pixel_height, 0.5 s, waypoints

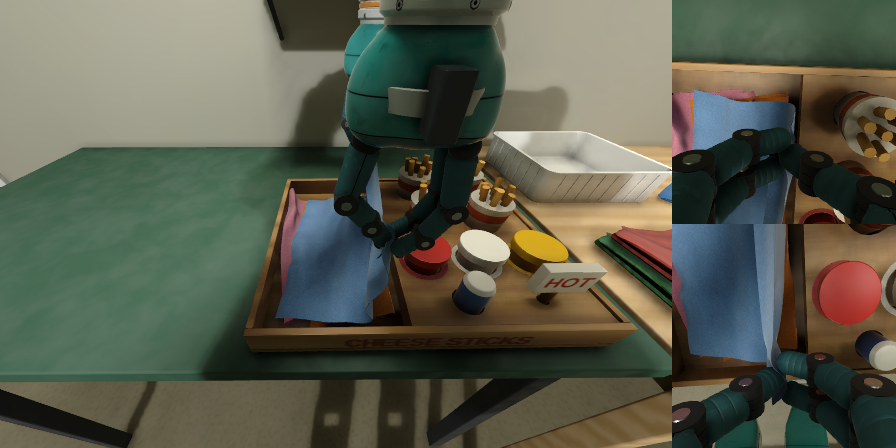R 52 146 158, 0 100 0, 100 0 0, 0, tips 0 -9 143, 12 4 145, -12 5 144. L 56 145 364, 0 100 0, 100 0 0, 0, tips 0 5 142, 12 -4 144, -12 -7 145. Base. Head 0 40. Camera 273, 0 64 76, 100 0 0

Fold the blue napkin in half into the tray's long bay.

R403236124500498500500t500511495i500491496m500491496 L372144128501498500500t500490495i500505497m500510496 B500500500 E500500
